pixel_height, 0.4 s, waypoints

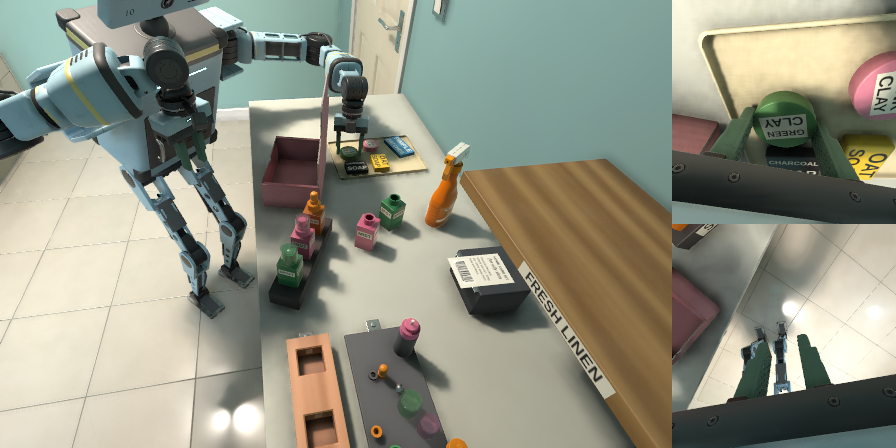R -288 478 646, 0 100 0, -56 0 -83, 30. L 76 711 1041, -2 97 -25, 100 0 -8, 62. Base. Camera 735, 3 72 70, 100 -4 0

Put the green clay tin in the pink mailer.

L349137064500497501492 B500500500
